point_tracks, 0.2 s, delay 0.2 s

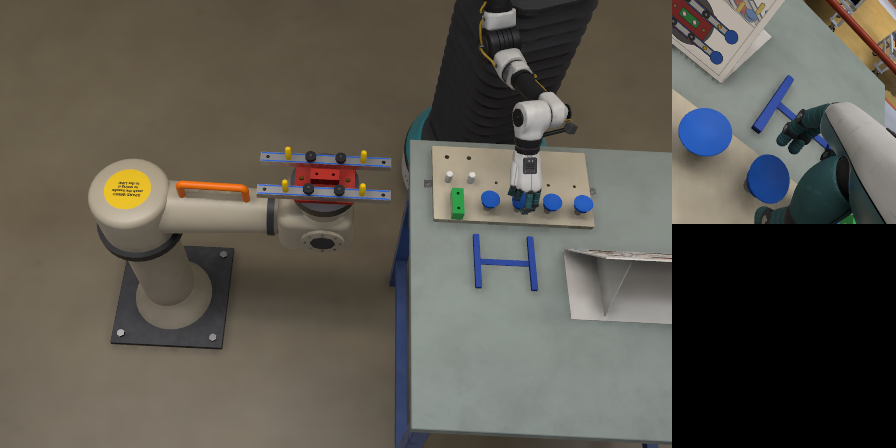R 479 -72 1852, -2 47 88, 5 88 -47, 62, tips 15 9 124, 24 85 125, 6 85 125, -10 40 66, -21 39 59. Base. Camera 2524, 2 -47 -88
0: (535.3, 169.3, 1.746)
1: (520.2, 180.9, 1.871)
2: (525.6, 208.6, 1.833)
3: (0.015, 0.009, 0.124)
4: (0.024, 0.085, 0.125)
5: (0.006, 0.085, 0.125)
6: (-0.010, 0.040, 0.066)
7: (-0.021, 0.039, 0.059)
base: (0.000, 0.000, 0.000)

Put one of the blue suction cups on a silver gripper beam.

0: (532.7, 174.6, 1.767)
1: (518.3, 187.6, 1.890)
2: (522.9, 211.3, 1.856)
3: (0.015, 0.015, 0.124)
4: (0.024, 0.080, 0.125)
5: (0.006, 0.080, 0.125)
7: (-0.022, 0.039, 0.059)
